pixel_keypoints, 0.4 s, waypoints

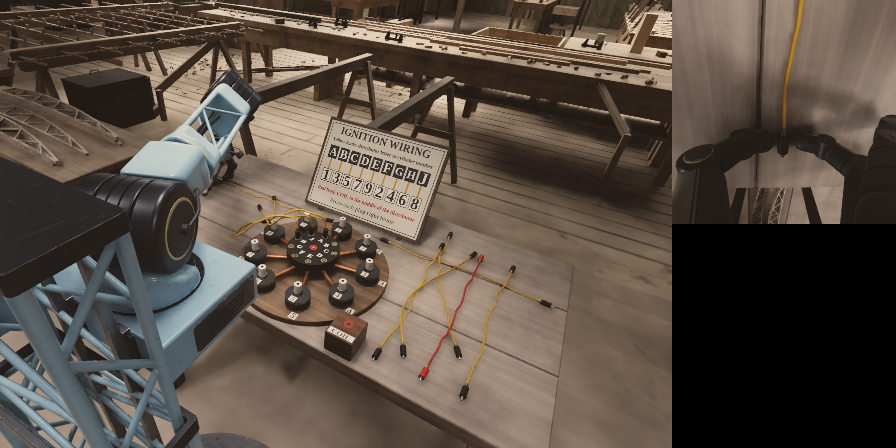R -447 -161 1529, -11 86 50, -45 40 -80, 23, tips 0 -24 157, 30 122 159, 0 22 160, -30 125 157. Base. Camera 1621, 6 -82 -56

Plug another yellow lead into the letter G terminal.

R384394500388435497382439503t500504501i500502498m500495500r500500500 B500500500
